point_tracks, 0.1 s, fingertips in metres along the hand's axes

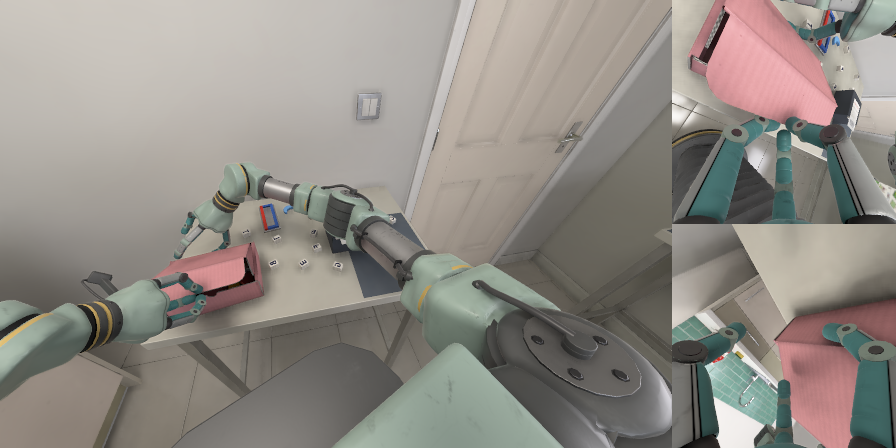R -387 57 611, -66 70 26, 62 71 -33, 96, tips 0 -56 147, 48 29 146, -48 28 147. L -286 146 453, 19 9 98, 8 -99 7, 7, tips 0 11 147, 12 -7 148, -9 -5 147. Base. Camera 1411, 0 -75 -67
0: (216.3, 212.6, 0.580)
1: (184.5, 228.8, 0.630)
2: (202.3, 260.3, 0.592)
3 thumb: (0.000, -0.056, 0.147)
4 index: (0.048, 0.029, 0.146)
5 middle: (-0.048, 0.028, 0.147)
10: (128.7, 313.5, 0.336)
11: (194.5, 288.4, 0.454)
12: (192.8, 302.0, 0.452)
13 thumb: (0.000, 0.011, 0.147)
14 index: (0.012, -0.007, 0.148)
15 middle: (-0.009, -0.005, 0.147)
base: (0.000, 0.000, 0.000)

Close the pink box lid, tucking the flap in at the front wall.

0: (215.7, 213.6, 0.578)
1: (184.0, 229.8, 0.628)
2: (201.2, 261.8, 0.587)
4 index: (0.042, 0.039, 0.146)
5 middle: (-0.049, 0.028, 0.147)
10: (131.6, 312.7, 0.344)
11: (195.9, 289.2, 0.461)
12: (194.1, 301.3, 0.460)
13 thumb: (0.000, 0.003, 0.143)
14 index: (0.013, 0.011, 0.143)
